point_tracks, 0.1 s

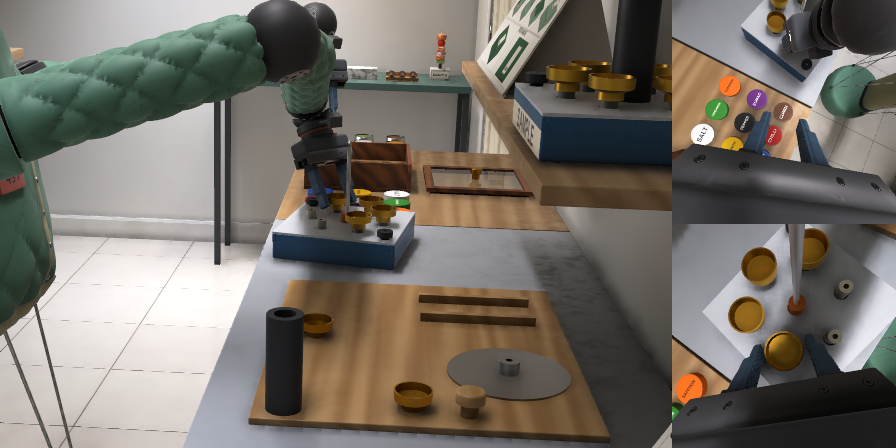R 2 -47 1892, 30 95 -11, -74 16 -65, 58. L -29 -221 2063, 6 97 -21, -98 2 -20, 37. Base. Camera 547, 3 -96 -27
0: (317.5, 139.0, 1.905)
1: (351.1, 195.5, 1.918)
2: (320.8, 201.3, 1.867)
10: (317.7, 61.7, 2.089)
11: (307.4, 116.1, 2.058)
12: (334.3, 116.2, 2.069)
base: (0.000, 0.000, 0.000)

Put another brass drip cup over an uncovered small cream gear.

0: (316.6, 136.0, 1.906)
1: (350.3, 192.5, 1.918)
2: (319.9, 198.2, 1.868)
10: (317.6, 61.7, 2.089)
11: (307.4, 116.1, 2.058)
12: (334.3, 116.2, 2.069)
